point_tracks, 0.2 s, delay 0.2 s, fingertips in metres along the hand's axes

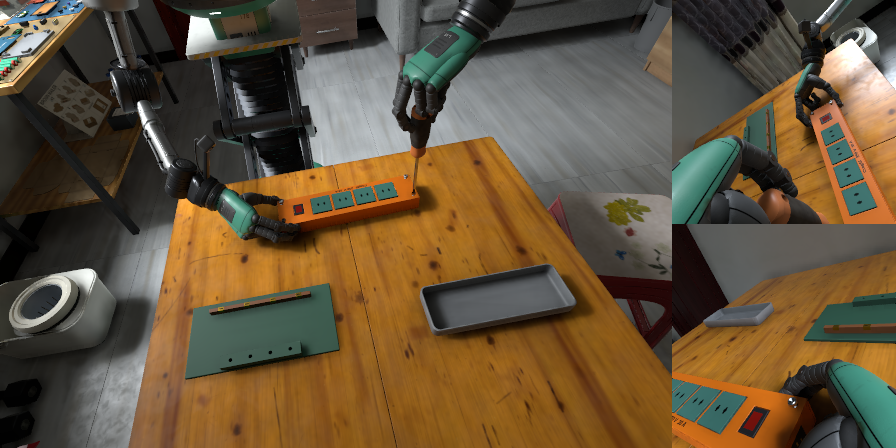R -103 -18 725, 83 6 55, 37 69 -62, 68, tips 15 7 124, 23 90 125, 7 89 125, -10 43 56, -22 42 51. L 139 -175 572, 10 66 75, 92 -34 18, 24, tips 14 -27 124, 23 -65 125, 6 -67 126, -10 -43 56, -21 -38 54. Base. Camera 1237, -10 -64 -77
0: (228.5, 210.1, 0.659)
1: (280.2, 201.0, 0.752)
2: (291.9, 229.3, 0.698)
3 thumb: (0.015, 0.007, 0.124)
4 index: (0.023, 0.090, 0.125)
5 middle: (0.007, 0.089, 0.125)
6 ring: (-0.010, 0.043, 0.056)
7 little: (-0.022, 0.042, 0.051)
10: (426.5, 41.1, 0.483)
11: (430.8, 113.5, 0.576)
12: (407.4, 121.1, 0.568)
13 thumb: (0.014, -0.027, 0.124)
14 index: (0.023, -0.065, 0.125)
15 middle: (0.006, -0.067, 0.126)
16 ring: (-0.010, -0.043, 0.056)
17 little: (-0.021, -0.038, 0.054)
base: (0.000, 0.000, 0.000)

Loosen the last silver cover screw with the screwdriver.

0: (228.5, 210.2, 0.658)
1: (281.1, 203.2, 0.747)
2: (290.8, 226.7, 0.702)
3 thumb: (0.018, 0.036, 0.121)
4 index: (0.023, 0.074, 0.125)
5 middle: (0.006, 0.072, 0.122)
6 ring: (-0.010, 0.042, 0.056)
7 little: (-0.021, 0.041, 0.051)
10: (423.2, 43.8, 0.484)
11: (420.8, 114.2, 0.582)
12: (415.7, 124.0, 0.566)
13 thumb: (0.017, -0.054, 0.115)
14 index: (0.022, -0.054, 0.121)
15 middle: (0.006, -0.052, 0.120)
16 ring: (-0.011, -0.043, 0.055)
17 little: (-0.020, -0.038, 0.054)
